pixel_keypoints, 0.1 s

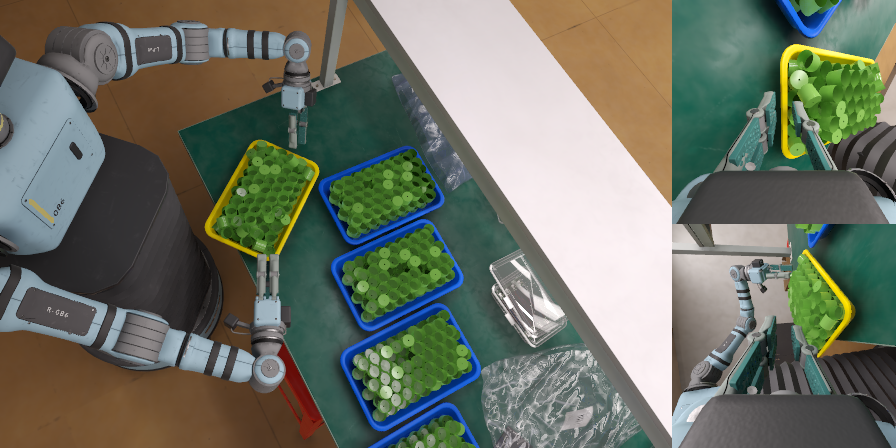R -146 89 1088, -6 -84 53, -11 54 84, 19. L -104 -218 1303, -7 82 57, -27 53 -80, 21. Camera 1219, 11 -35 -93

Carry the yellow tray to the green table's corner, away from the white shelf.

R431643520431559519432572519 L460304500456377500461367500
